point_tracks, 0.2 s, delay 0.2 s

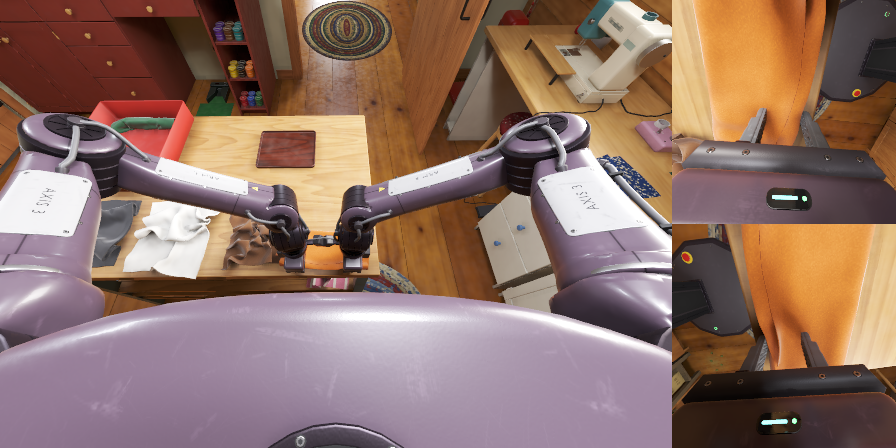R 42 107 717, 0 41 91, 2 -91 41, 48. L -105 107 717, 0 41 91, 0 91 -41, 49. Base. Head 0 63. Camera 699, 0 -46 -89
0: (351.9, 246.3, 0.607)
1: (349.2, 270.4, 0.703)
2: (349.1, 248.2, 0.730)
10: (293.5, 246.1, 0.608)
11: (299.1, 270.6, 0.703)
12: (300.4, 248.0, 0.731)
base: (0.000, 0.000, 0.000)
head: (-0.001, 1.100)

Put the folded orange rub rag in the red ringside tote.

0: (351.7, 244.4, 0.610)
1: (349.1, 266.3, 0.709)
2: (349.0, 248.8, 0.730)
10: (293.5, 244.2, 0.611)
11: (299.3, 266.7, 0.709)
12: (300.3, 247.9, 0.732)
head: (0.000, 1.099)
